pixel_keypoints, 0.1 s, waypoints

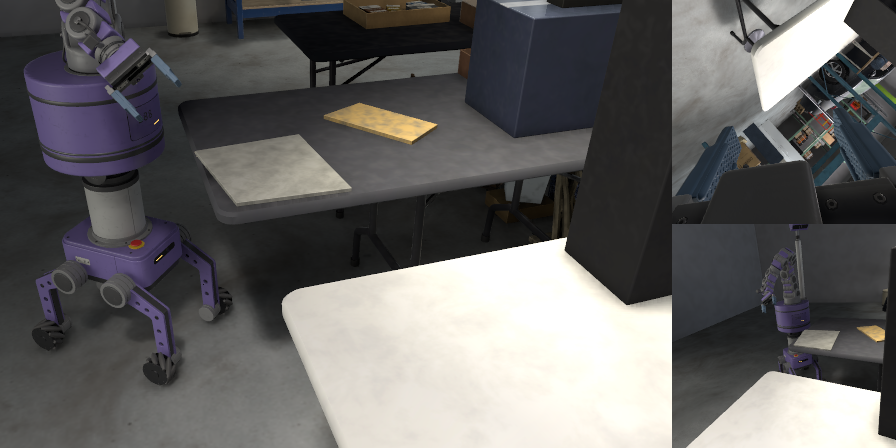R -365 -256 1342, 69 70 -20, 72 -69 9, 94. Base. Camera 780, 2 -85 -52

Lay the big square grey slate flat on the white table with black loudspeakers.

R292258503308344506349286500 B500500500
